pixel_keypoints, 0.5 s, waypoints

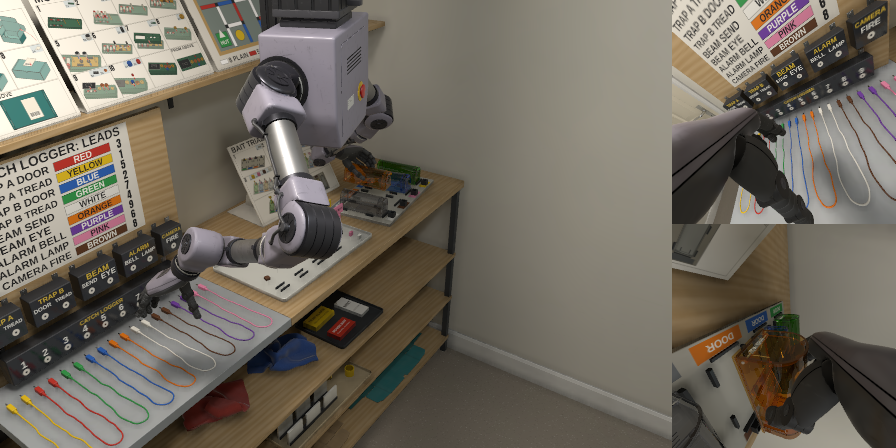R 108 -184 2290, 67 74 5, 39 -40 83, 49, tips 15 15 124, 23 79 125, 5 79 125, -13 75 121, -34 74 110. L -373 198 1424, 2 87 48, 96 12 -26, 96, tips 15 12 123, 26 -105 124, 5 -106 125, -16 -106 122, -40 -102 103. Base. Camera 1060, -2 -87 -49

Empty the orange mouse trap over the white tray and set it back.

R515405506534443507539435500t503523495i499487498m500492498r500497499l500500500 L330561500 B500500500
